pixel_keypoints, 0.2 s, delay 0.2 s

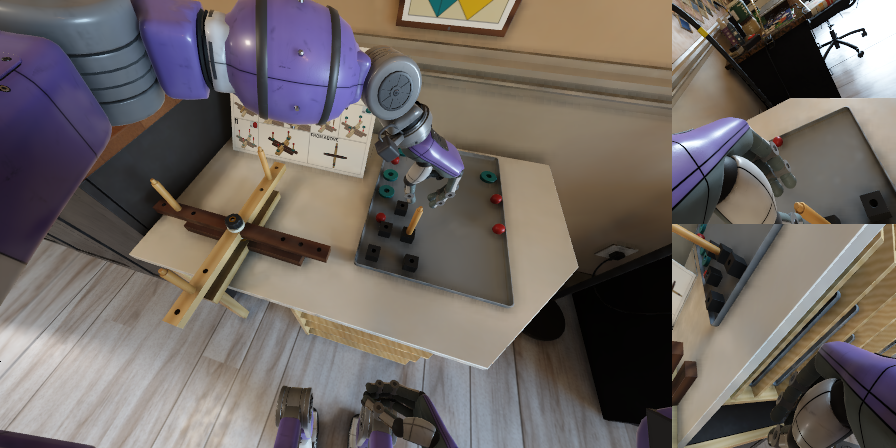R 59 285 389, -93 -21 32, 35 -18 92, 4, tips 15 37 125, 21 56 125, 4 56 125, -12 57 122. L 163 -48 443, -1 56 83, -100 -3 1, 24, tips 15 -27 124, 24 -66 126, 6 -67 126, -10 -40 66. Base. Head 7 56. Camera 494, 0 -56 -83

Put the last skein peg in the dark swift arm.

R613809500533764506536749494t501501499i500500500m500500500r500500500 L611383512577461511596462511t500499500i500500500m500501500r500500500 B500500500 E500500
